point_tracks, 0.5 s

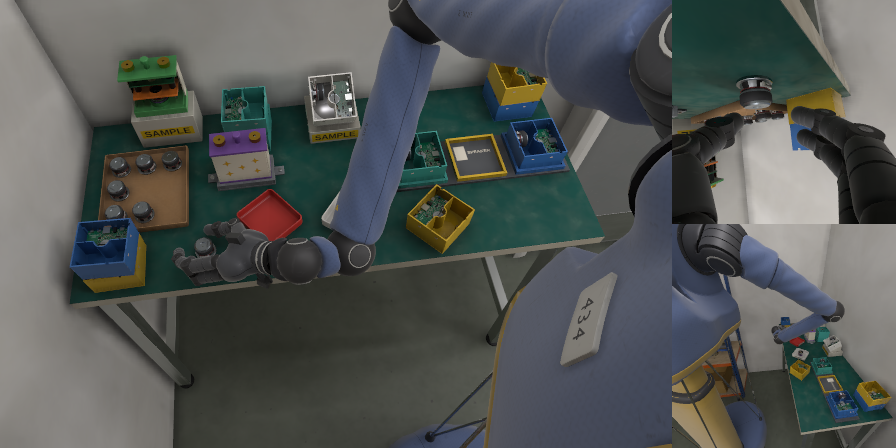R -279 51 1053, -83 -5 56, -45 65 -61, 59, tips 0 -59 177, 15 17 174, -15 27 178. Base. Camera 980, -1 -52 -85
0: (237.6, 253.5, 0.985)
1: (205.7, 235.4, 1.077)
2: (181.2, 262.5, 1.029)
3: (0.000, -0.059, 0.177)
4: (0.015, 0.017, 0.174)
5: (-0.015, 0.027, 0.178)
base: (0.000, 0.000, 0.000)

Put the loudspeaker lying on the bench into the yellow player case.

0: (237.5, 253.5, 0.985)
1: (205.3, 235.8, 1.076)
2: (181.5, 262.2, 1.030)
3: (0.000, -0.064, 0.176)
4: (0.015, 0.003, 0.170)
